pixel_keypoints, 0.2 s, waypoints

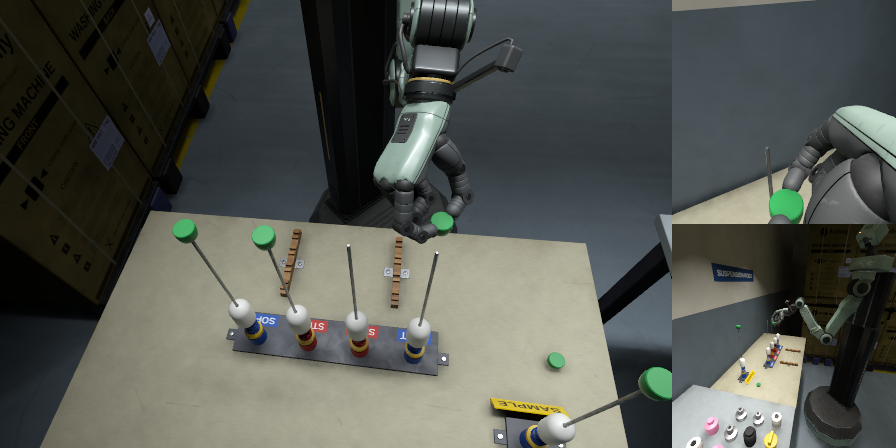R 143 5 570, 43 81 39, -78 55 -29, 12, tips 23 34 129, 24 77 131, 8 54 76, -13 51 68. Base. Camera 888, -8 -56 -83

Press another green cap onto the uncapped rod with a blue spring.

R542362392585488399573501405t501512495i502488495m500499501r500499500 B501500500
